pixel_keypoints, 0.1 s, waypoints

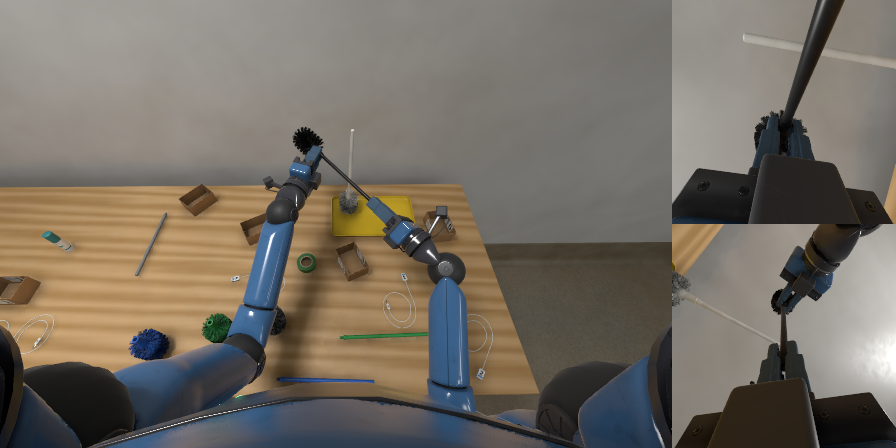R 96 -50 668, -62 -66 43, -52 -6 -85, 9. L -56 -198 764, 33 -78 53, -2 56 83, 15. Base. Head 0 55. Camera 1641, 0 -57 -82

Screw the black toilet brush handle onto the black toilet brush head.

R573518499542471514533467484 L463439500480398492479390507 B500500499 E499500
